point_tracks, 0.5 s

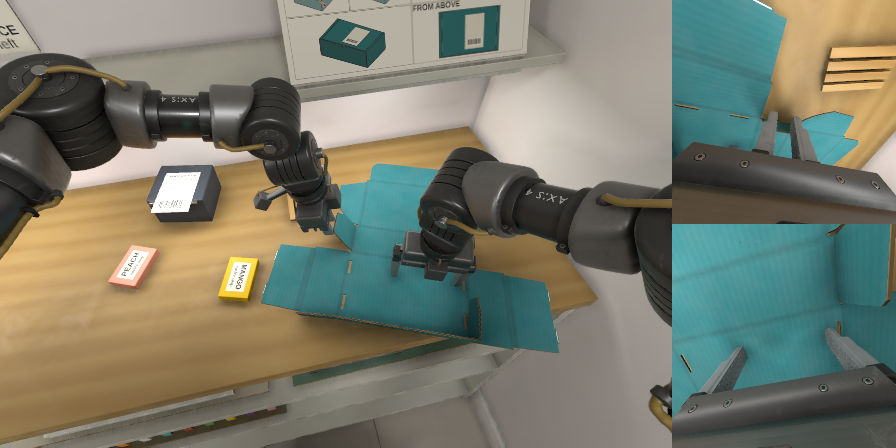R 175 98 676, 4 53 85, 98 13 -13, 109. L -15 -1 701, 24 47 85, 4 -88 47, 19. Base. Camera 1471, -2 -62 -79
0: (438.3, 244.4, 0.574)
1: (391.7, 268.9, 0.684)
2: (459.6, 278.9, 0.668)
10: (309.3, 189.8, 0.599)
11: (327.9, 214.0, 0.710)
12: (326.9, 231.3, 0.692)
base: (0.000, 0.000, 0.000)

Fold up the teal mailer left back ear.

0: (436.8, 248.9, 0.585)
1: (391.2, 272.9, 0.695)
2: (458.4, 282.8, 0.678)
10: (366.4, 192.5, 0.602)
11: (364.5, 220.9, 0.713)
12: (362.8, 237.5, 0.692)
